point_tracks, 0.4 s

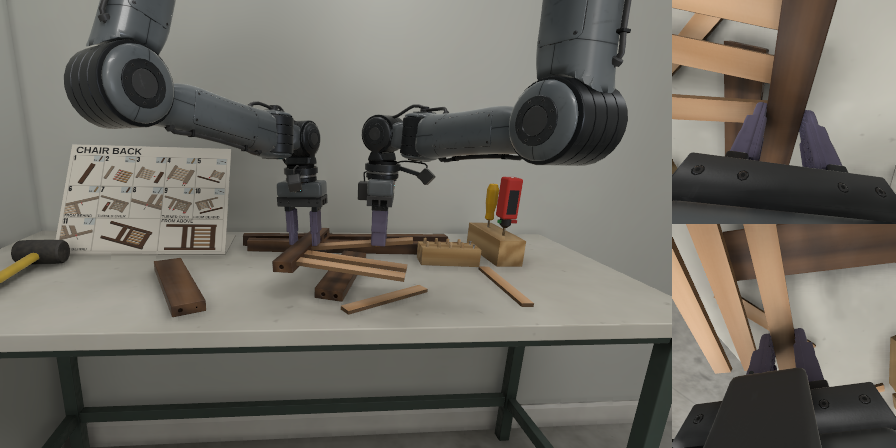R 89 28 814, -3 97 23, 18 -22 96, 25. L -67 31 844, 3 97 23, -97 -2 25, 39. Base. Camera 349, 4 -97 -25
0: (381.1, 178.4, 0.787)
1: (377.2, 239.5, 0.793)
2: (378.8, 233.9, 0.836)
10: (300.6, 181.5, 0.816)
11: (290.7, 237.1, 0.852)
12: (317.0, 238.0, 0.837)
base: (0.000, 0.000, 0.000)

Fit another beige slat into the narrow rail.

0: (384.0, 187.3, 0.777)
1: (374.4, 246.3, 0.800)
2: (375.9, 243.5, 0.818)
10: (300.8, 181.5, 0.816)
11: (299.5, 237.5, 0.846)
12: (308.4, 237.8, 0.841)
